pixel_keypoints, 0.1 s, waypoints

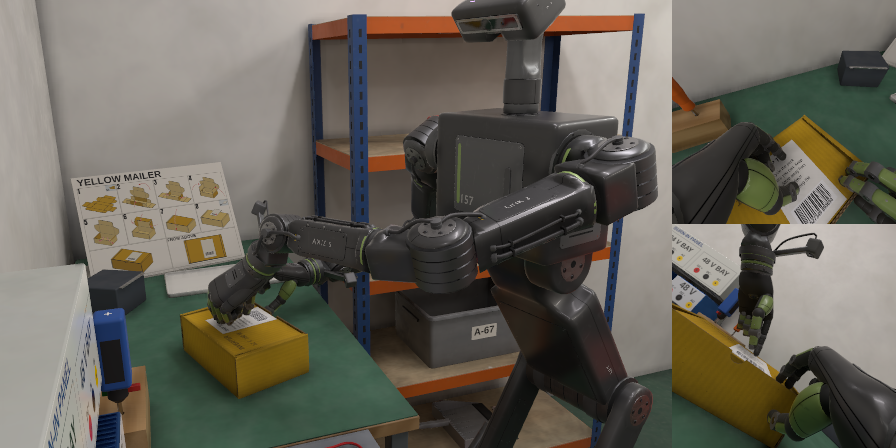R -168 172 1240, -61 74 -28, -52 -64 -57, 36, tips 15 22 125, 24 71 126, 6 73 125, -10 40 66, -21 39 59. L -191 168 1134, 1 70 71, 95 -24 22, 18, tips 15 -26 124, 13 -77 127, 6 -43 75, -10 -41 66, -21 -39 59. Base. Camera 556, -3 -96 -27

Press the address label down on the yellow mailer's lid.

R455560501424634499413618505t500500500i500497499m500491498r500500500l500500500 L397573511417628510395638509t500500500i499498500m500500500r500500499l501500500 B500500500
